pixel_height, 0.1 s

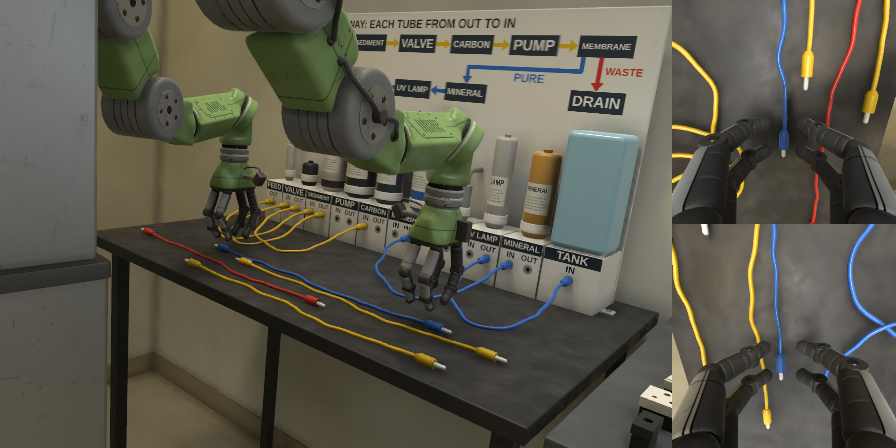R 176 299 899, -2 100 2, 66 0 75, 28, tips 19 -22 146, 18 22 147, -18 22 147, -18 -22 147. L -195 301 1216, 2 100 -2, -66 0 -75, 28, tips 19 22 146, 18 -22 147, -18 -22 147, -18 22 147. Base. Camera 351, 2 21 98, 100 -9 0

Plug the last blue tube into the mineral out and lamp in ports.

R426306032500500500501t500500501i500500500m500500500r500500500 L230239031500500500501t500501500i500500500m500500500r500501500 B500500500
